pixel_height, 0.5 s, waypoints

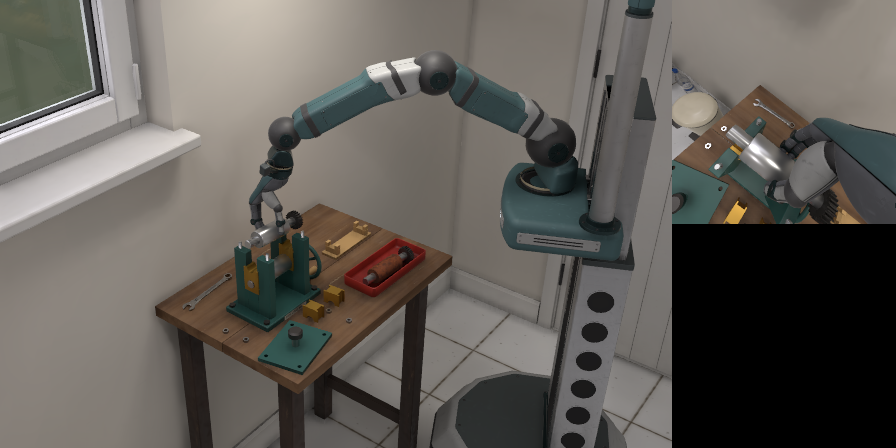R -143 1064 1721, 28 87 -41, -72 48 51, 35, tips 15 23 124, 24 73 126, 6 73 126. Base. Camera 1266, 0 52 85, 100 0 0

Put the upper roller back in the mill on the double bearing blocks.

R273239176500500498485t504528491i498482496m499483494 B500500500
